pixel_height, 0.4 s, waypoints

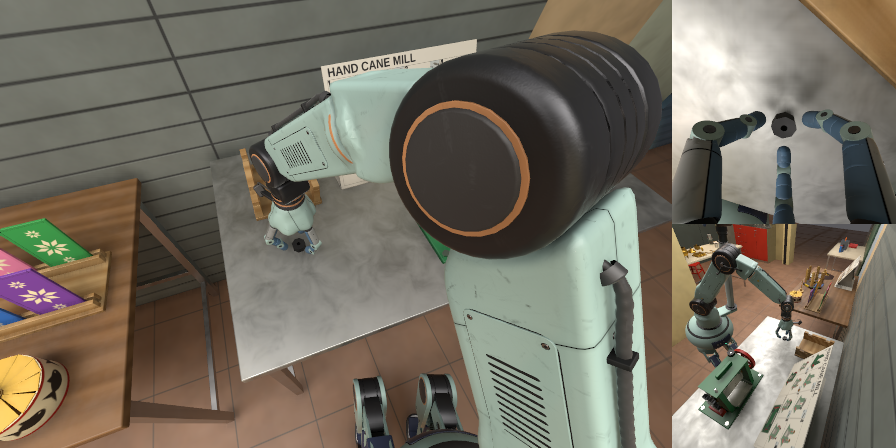R -88 560 345, 0 100 0, 92 0 39, 48, tips 0 -32 146, 28 16 147, -28 16 146. Base. Camera 593, 0 82 57, 100 0 0

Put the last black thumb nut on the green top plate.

R298243020500500500501t500500500i500500500m500500500 B500500500
